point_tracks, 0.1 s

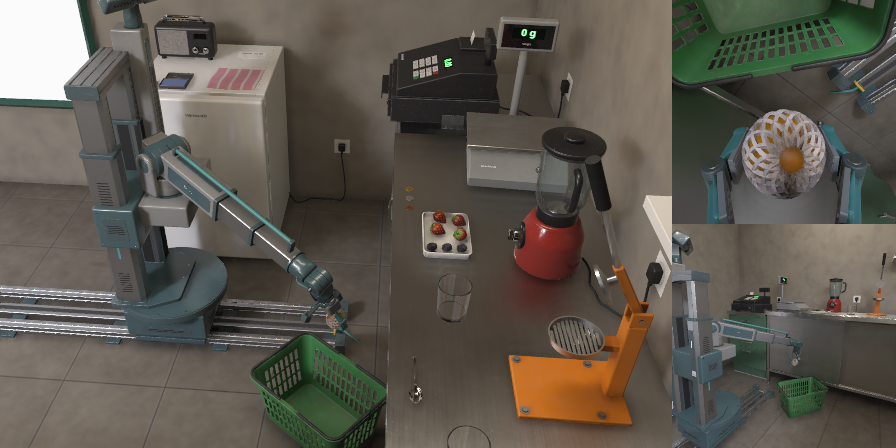R 3 327 2309, 25 65 72, -61 -47 64, 65. Base. Camera 2053, 0 -81 -59
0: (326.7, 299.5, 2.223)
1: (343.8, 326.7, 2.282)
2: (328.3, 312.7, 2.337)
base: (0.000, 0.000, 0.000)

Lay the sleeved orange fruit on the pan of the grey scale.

0: (329.2, 279.0, 2.207)
1: (345.9, 307.3, 2.264)
2: (332.3, 293.2, 2.320)
